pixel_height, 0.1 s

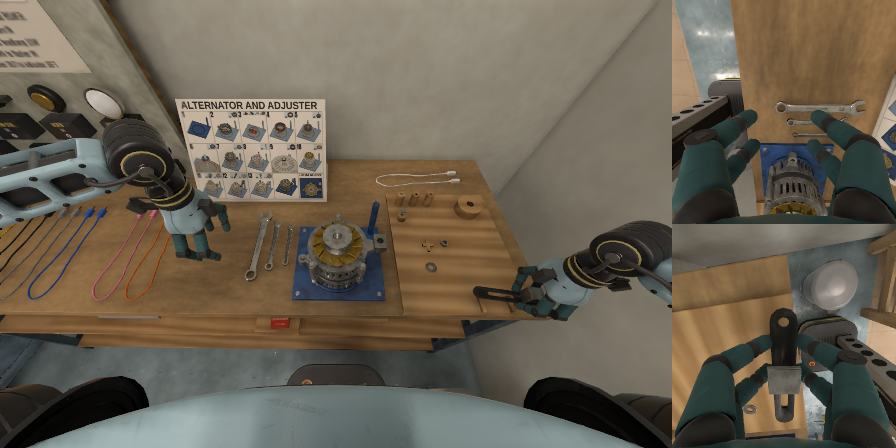R 422 510 164, 0 100 0, -15 0 -99, 21, tips 18 -19 130, 19 19 131, -19 19 130, -19 -19 130. L -259 416 255, 0 100 0, 1 0 100, 55, tips 19 35 132, 19 -36 131, -19 -35 131, -19 35 131. Base. Head 0 54. Camera 580, 0 81 58, 100 0 0

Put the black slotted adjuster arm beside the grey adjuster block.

R542290113500500500485t500512496i500479491m500480491r500520492 L211239164500500500499t500501500i500500500m500500500r500500500 B500500500 E500500
